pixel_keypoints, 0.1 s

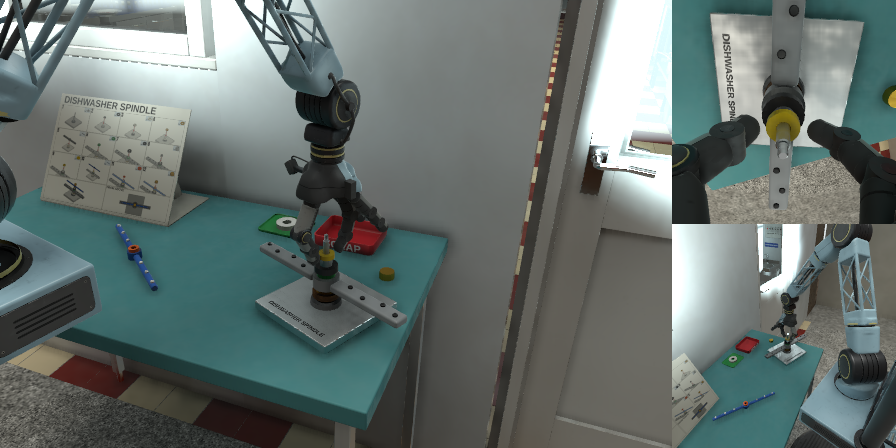R -17 43 1085, -2 89 45, 71 -31 63, 43, tips 0 -34 176, 30 125 157, 0 32 178, -30 124 157. Camera 669, 1 -89 -45

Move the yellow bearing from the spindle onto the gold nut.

R489449502476545501501527504t500500500i500500500m500500500r500500500
